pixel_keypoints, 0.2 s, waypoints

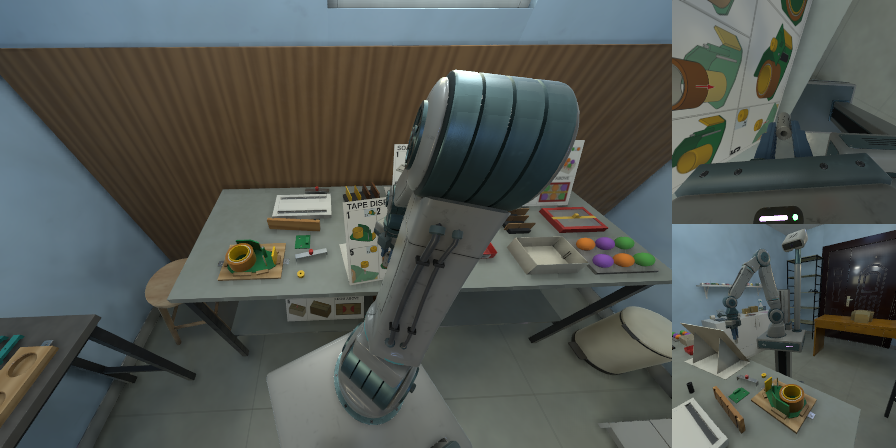R 161 100 696, 0 70 71, 55 60 -59, 20. Base. Head -25 46. Camera 731, 0 -70 -72

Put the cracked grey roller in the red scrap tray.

R596507500581544491586550508 B500500499 E499500
